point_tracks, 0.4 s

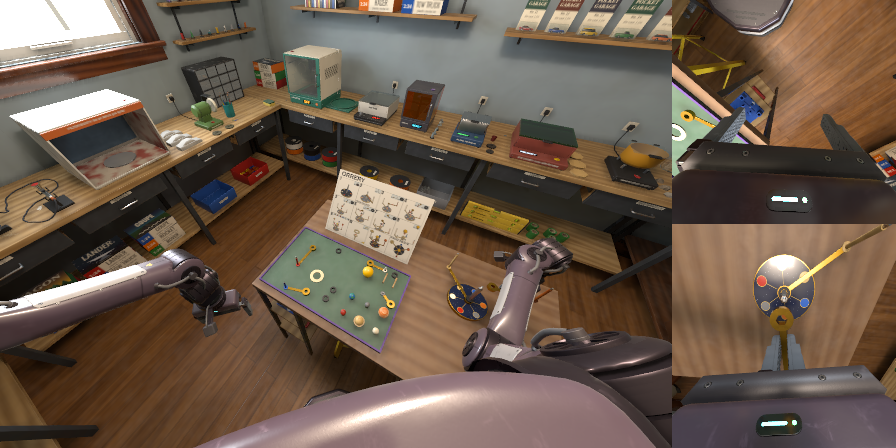R 555 216 737, 0 67 75, 33 -71 63, 9. L -331 289 699, 0 66 75, -97 19 -17, 110. Base. Camera 854, 0 -66 -75
0: (527.0, 270.1, 0.647)
1: (504.5, 292.7, 0.728)
2: (503.3, 284.8, 0.746)
10: (213.3, 299.9, 0.610)
11: (206.7, 321.2, 0.688)
12: (250.3, 310.2, 0.711)
base: (0.000, 0.000, 0.000)

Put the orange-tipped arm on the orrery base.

0: (517.3, 268.9, 0.662)
1: (495.8, 290.0, 0.745)
2: (495.1, 284.6, 0.758)
10: (213.2, 299.8, 0.610)
11: (206.7, 321.1, 0.688)
12: (250.3, 310.1, 0.711)
